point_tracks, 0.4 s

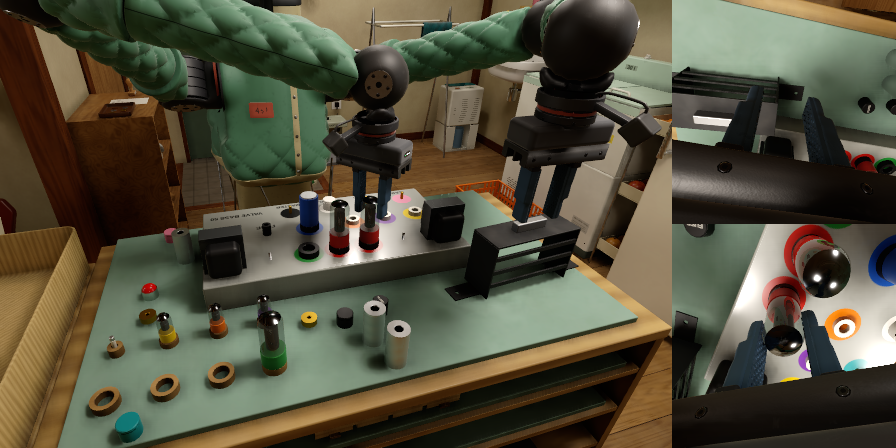R 59 -28 694, 0 86 51, -83 -28 47, 31. L 264 -19 542, -1 86 51, -97 12 -22, 36. Base. Camera 470, 0 -86 -51
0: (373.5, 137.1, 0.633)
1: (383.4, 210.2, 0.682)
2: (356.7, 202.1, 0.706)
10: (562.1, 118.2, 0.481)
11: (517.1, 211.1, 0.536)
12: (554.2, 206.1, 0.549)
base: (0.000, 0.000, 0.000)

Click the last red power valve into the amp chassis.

0: (373.6, 136.1, 0.632)
1: (387.0, 210.4, 0.678)
2: (353.4, 200.2, 0.708)
10: (561.5, 116.9, 0.481)
11: (516.7, 209.8, 0.537)
12: (553.8, 204.9, 0.549)
